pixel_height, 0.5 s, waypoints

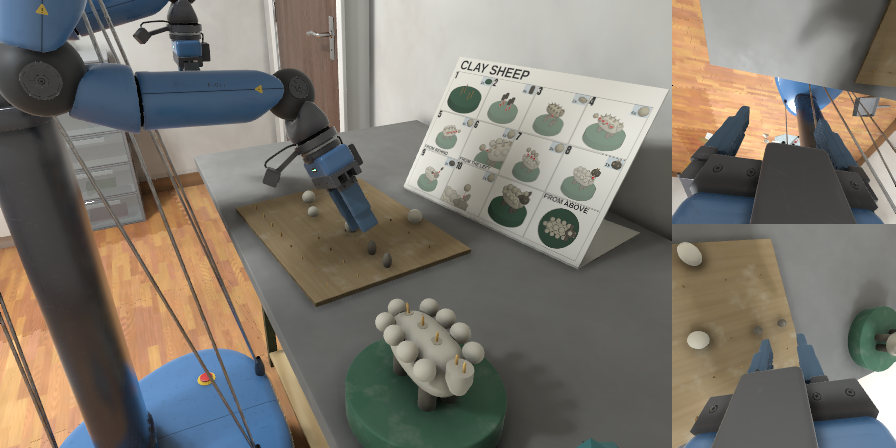R 27 366 700, 46 86 -21, 35 -39 -85, 36. L -326 253 1090, -7 100 -2, 39 0 -92, 94. Base. Camera 454, -2 47 88, 100 4 0

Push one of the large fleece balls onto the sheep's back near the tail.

R352202067549484503500 L190097201
